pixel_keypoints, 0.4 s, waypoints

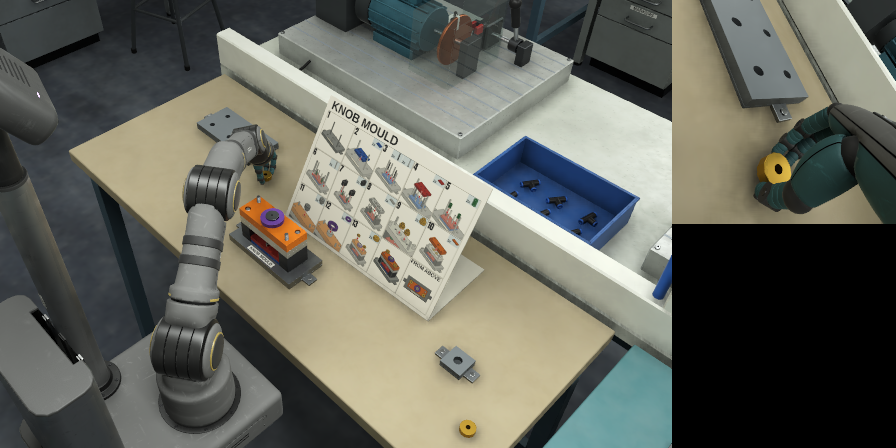R -171 -119 1712, -1 70 72, 27 -69 67, 27, tips 13 18 104, 18 58 105, 3 57 105. Base. Camera 1151, 0 -70 -71

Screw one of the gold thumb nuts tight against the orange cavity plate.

R425364496427428499431417493t500507499i500494499m500496500
